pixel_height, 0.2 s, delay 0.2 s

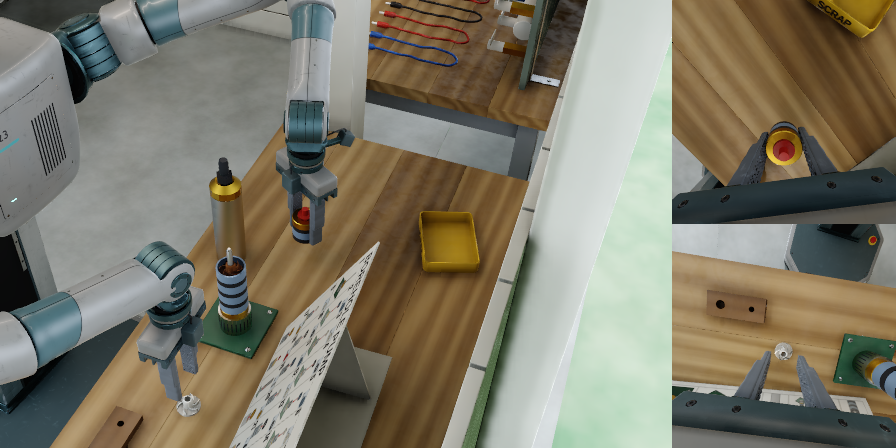R -226 1146 825, 0 100 0, 35 0 94, 46. L -33 1146 1187, -1 100 0, 63 0 -78, 52. Base. Camera 1221, 2 69 72, 100 -2 0

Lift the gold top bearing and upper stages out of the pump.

R181378075500500500500 L306247019500500500490 B500500500
